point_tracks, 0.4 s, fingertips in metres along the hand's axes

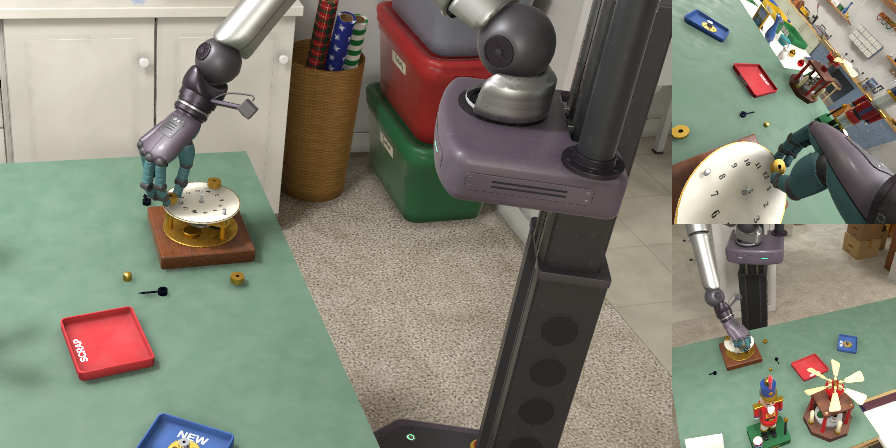R -280 -50 1661, -12 83 54, -65 35 -68, 14, tips 16 29 125, 24 59 126, 6 58 124, -10 43 56, -22 42 51. Base. Camera 977, 11 -84 -54
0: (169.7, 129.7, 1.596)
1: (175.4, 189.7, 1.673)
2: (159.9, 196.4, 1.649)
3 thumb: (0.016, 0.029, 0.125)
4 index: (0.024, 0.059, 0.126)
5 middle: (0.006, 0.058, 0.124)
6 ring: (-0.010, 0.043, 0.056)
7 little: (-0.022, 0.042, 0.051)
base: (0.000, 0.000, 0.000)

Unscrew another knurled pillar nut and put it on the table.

0: (170.6, 129.9, 1.598)
1: (170.6, 187.3, 1.680)
2: (167.9, 200.0, 1.645)
3 thumb: (0.015, 0.025, 0.125)
4 index: (0.023, 0.064, 0.126)
5 middle: (0.006, 0.063, 0.125)
6 ring: (-0.010, 0.042, 0.056)
7 little: (-0.021, 0.041, 0.051)
